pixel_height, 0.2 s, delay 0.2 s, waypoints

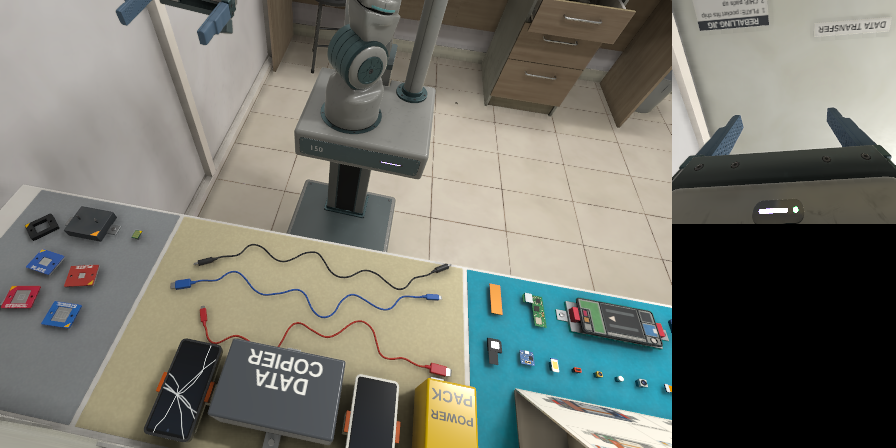R -225 277 524, -26 8 -96, 97 4 -26, 110. Base. Camera 700, 5 82 57, 100 -6 0

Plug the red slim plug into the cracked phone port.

R173050383
